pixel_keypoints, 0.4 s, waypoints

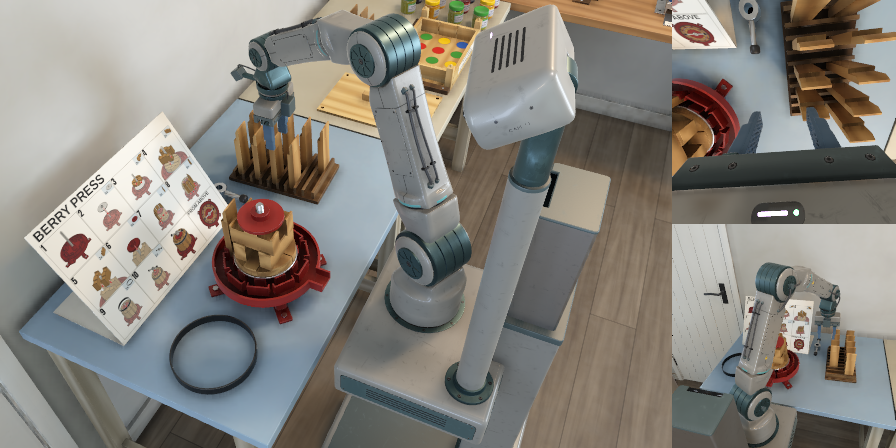R -136 -202 1481, 0 68 73, 38 -68 63, 54. Base. Camera 1146, 0 -68 -73

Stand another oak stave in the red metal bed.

R449295526444372525458345524 B500500500
